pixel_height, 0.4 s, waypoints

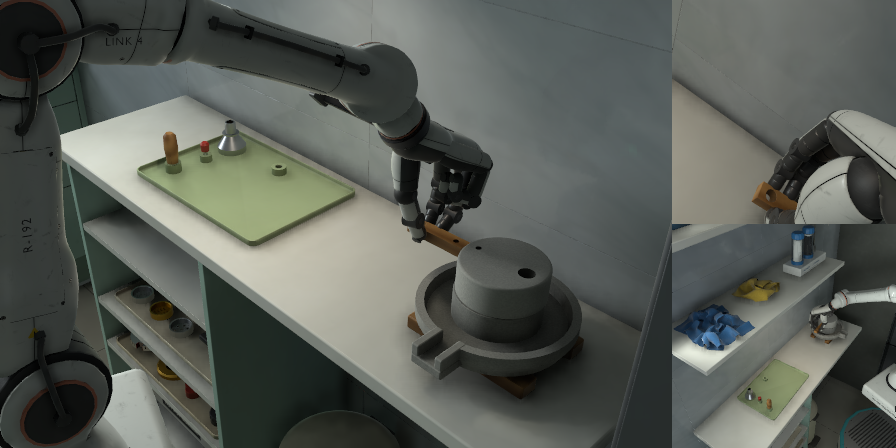R 130 599 947, 1 100 -1, 74 0 67, 16, tips 20 48 176, 33 85 178, 8 86 177, -14 61 80, -31 59 72. Camera 728, 0 53 85, 100 0 0

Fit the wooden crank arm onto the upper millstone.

R432226129500500500485t502523493i498488496m499488495r500500500l501500500
